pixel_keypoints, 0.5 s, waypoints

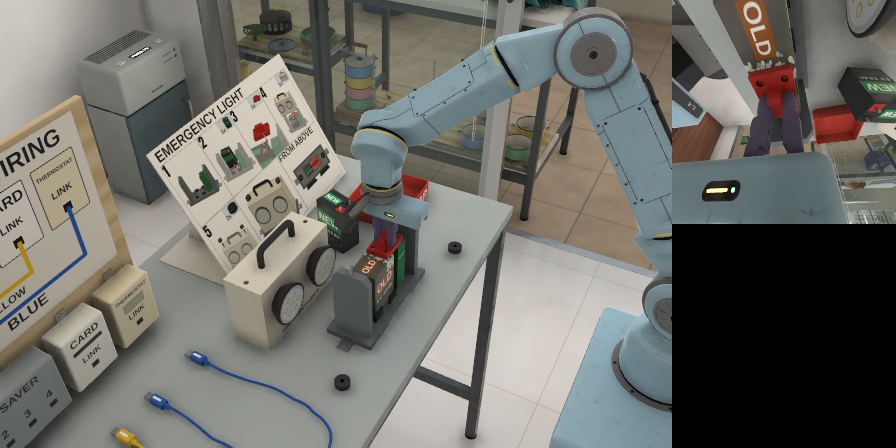R 79 19 1212, 4 77 63, -86 -30 42, 13. Camera 928, -4 -77 -64

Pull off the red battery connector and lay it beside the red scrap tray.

R548378471555471474541465472
